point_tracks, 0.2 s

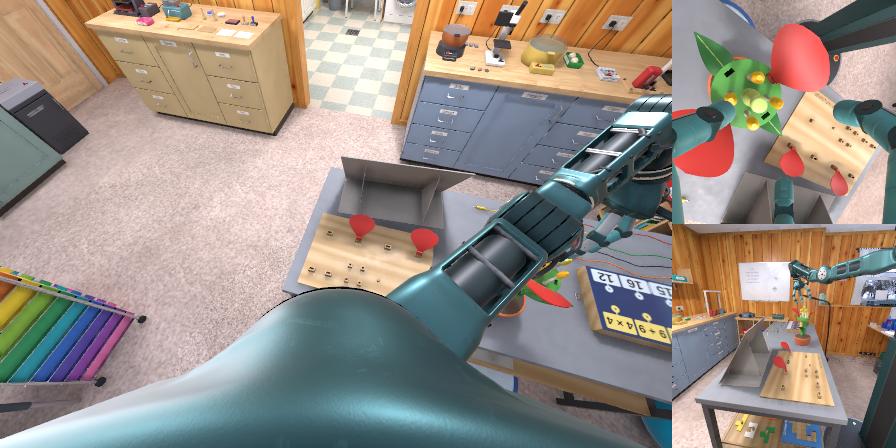R 491 33 512, -25 74 63, -96 -28 -5, 91, tips 0 -54 152, 47 27 152, -46 27 152. Base. Camera 819, 0 -53 -85
0: (625.8, 192.0, 0.437)
1: (592.4, 245.9, 0.515)
2: (544.6, 231.2, 0.510)
3: (0.000, -0.054, 0.152)
4: (0.047, 0.027, 0.152)
5: (-0.046, 0.027, 0.152)
base: (0.000, 0.000, 0.000)

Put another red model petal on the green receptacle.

0: (616.2, 185.8, 0.438)
1: (583.8, 235.5, 0.526)
2: (533.8, 220.6, 0.528)
